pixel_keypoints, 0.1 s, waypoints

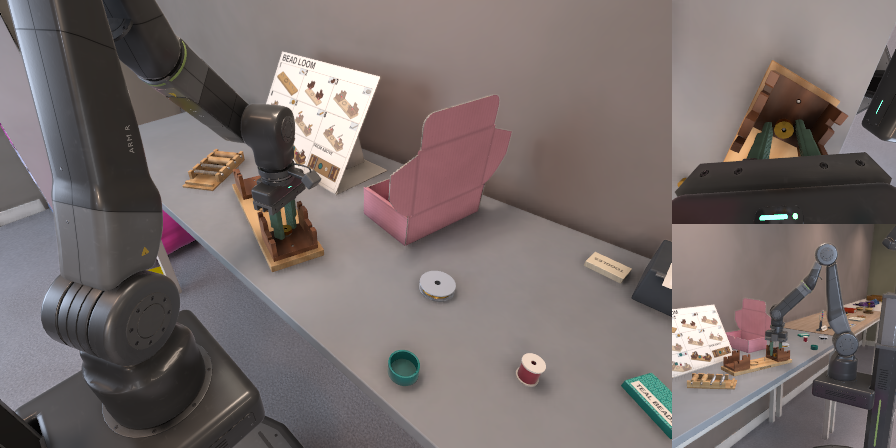R -108 8 780, 3 80 60, -51 53 -68, 33. Base. Camera 514, -3 -80 -59

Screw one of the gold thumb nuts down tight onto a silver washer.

R442430500449494504449515496 B500500500
